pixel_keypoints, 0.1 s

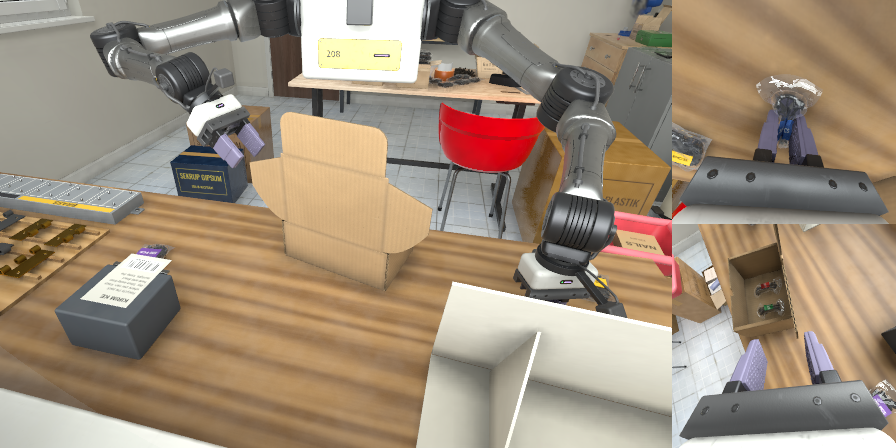R -168 -134 729, 64 77 5, -53 48 -70, 48. L 333 143 643, -1 84 54, -100 2 -5, 17. Base. Camera 480, 1 -84 -54

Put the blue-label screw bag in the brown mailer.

R358324496414386490390405486 L725541501693628502710628501 B500500500
